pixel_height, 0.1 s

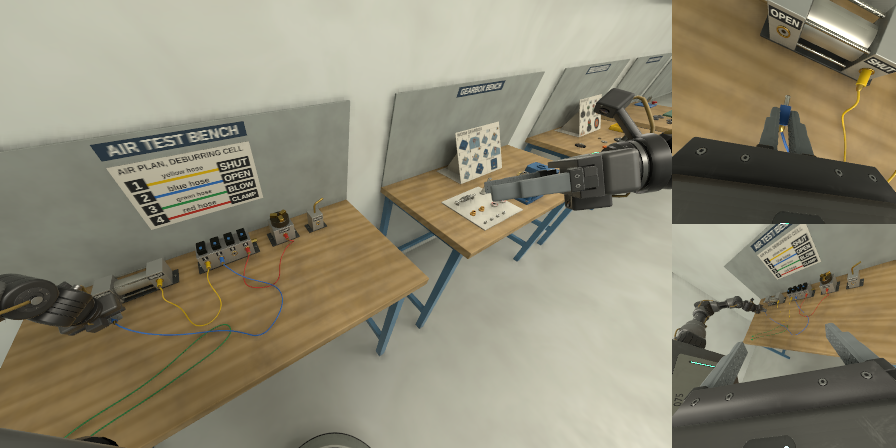R 247 189 296, -85 44 30, 49 41 77, 110. L -662 653 320, -28 91 31, 77 1 64, 13. Base. Camera 736, 0 66 75, 100 0 0

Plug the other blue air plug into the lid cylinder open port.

R495188547 L101314071502517499487 B500500500
